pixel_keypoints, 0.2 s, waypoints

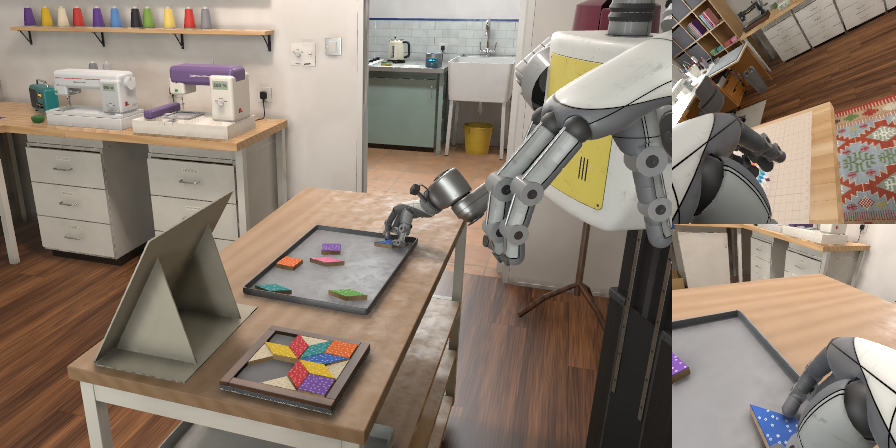R 144 48 1703, -44 88 16, -34 -32 89, 15, tips 16 28 122, 18 72 124, 7 47 76, -11 43 68. L 180 6 473, 1 94 35, 99 -6 13, 104, tips 9 10 133, 25 -112 135, 7 -113 135, -11 -113 131. Base. Camera 651, 0 -94 -35

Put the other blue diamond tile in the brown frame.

R572459494553521498550517490t500504499i501496498m500500497r500500498 L763263500817503500661517500 B500500500
